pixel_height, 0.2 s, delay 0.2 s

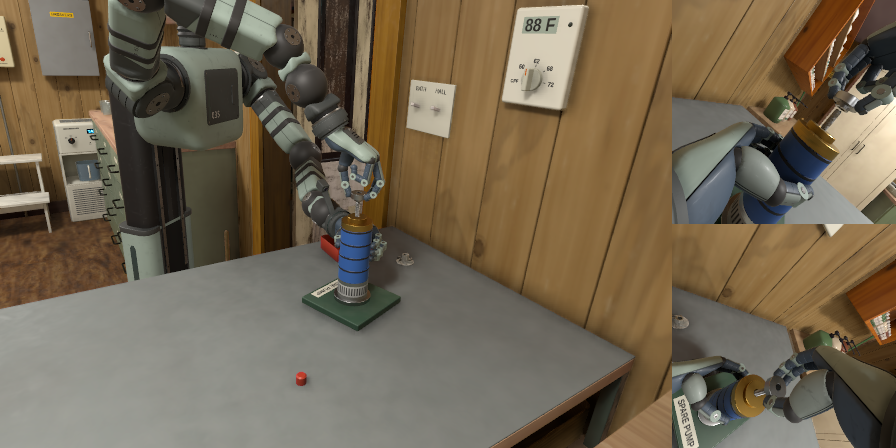R 50 240 759, 0 100 0, 96 0 -28, 22, tips 12 22 104, 20 57 105, 5 57 105, -8 34 50. L 53 345 764, -19 3 -98, -98 1 19, 52, tips 13 -6 105, 17 -71 105, 4 -71 105, -10 -69 102. Base. Camera 470, 2 37 93, 100 -4 0

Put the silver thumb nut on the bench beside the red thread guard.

R339197232500513500485t502513496i499493498m500495498r500501498 L356244125500500500485t501480498i500510499m500505499r501503499 B500500500
